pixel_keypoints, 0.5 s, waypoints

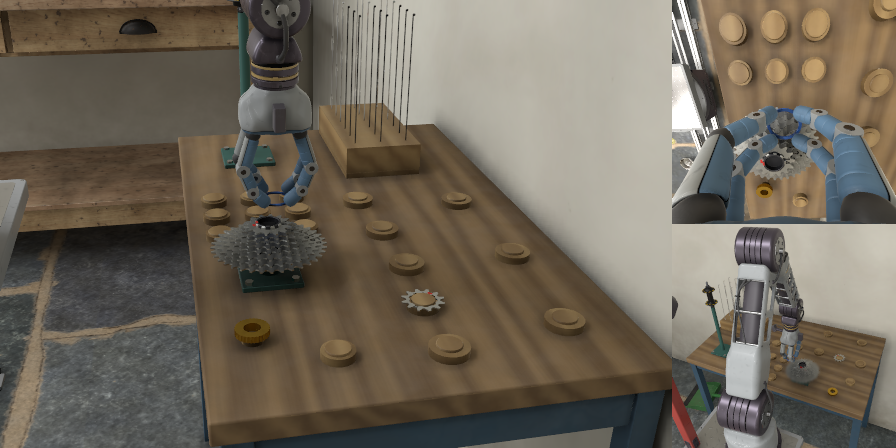R -82 -45 1094, -3 89 46, 98 -6 18, 17, tips 19 -14 146, 18 18 147, -18 17 146, -18 -16 147. Base. Camera 519, 1 -91 -42

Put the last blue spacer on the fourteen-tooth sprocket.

R432344438423477444440475442t500502499i500495498m500496499r500505498 B500500500
